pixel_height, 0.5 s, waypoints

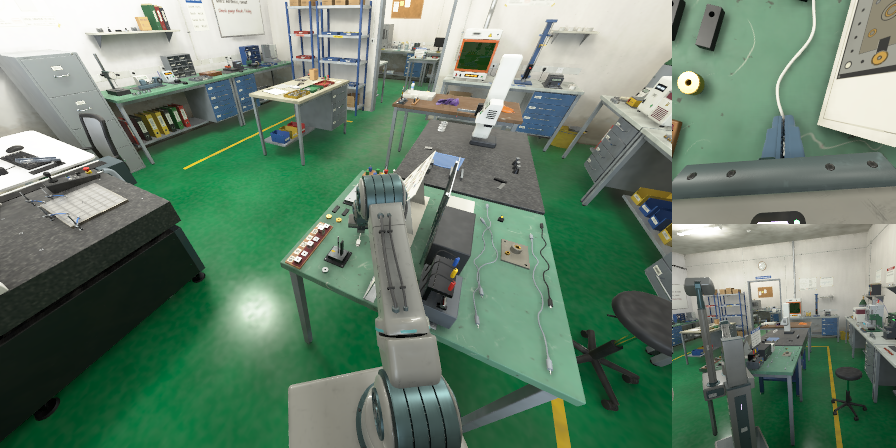R 115 733 773, 6 90 42, 99 0 -13, 2. Base. Head -10 42. Camera 748, 0 67 74, 100 0 0

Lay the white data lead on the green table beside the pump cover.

R361222068500500500498 B500500500
